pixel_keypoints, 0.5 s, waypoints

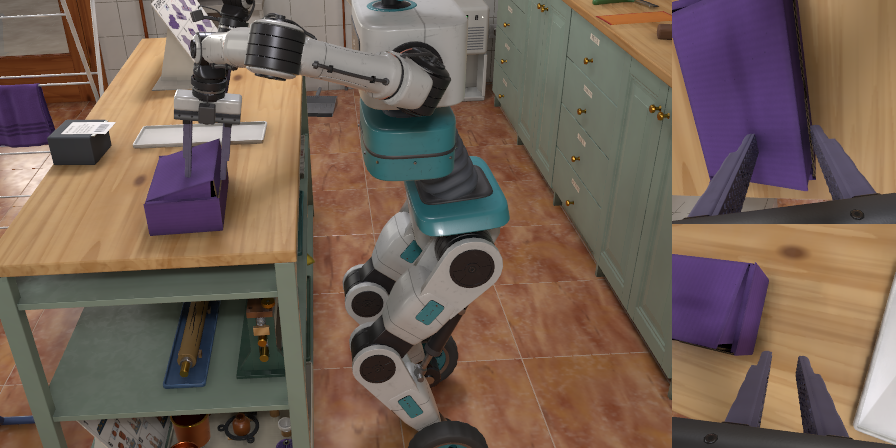R -273 -275 1738, -20 95 22, -13 -25 96, 28. L -269 -109 1531, -12 87 49, 99 6 13, 60. Base. Camera 762, -4 -87 -50

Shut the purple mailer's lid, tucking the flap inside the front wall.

R392248500383326500384323500 L360355507391431505353438511 B500500500
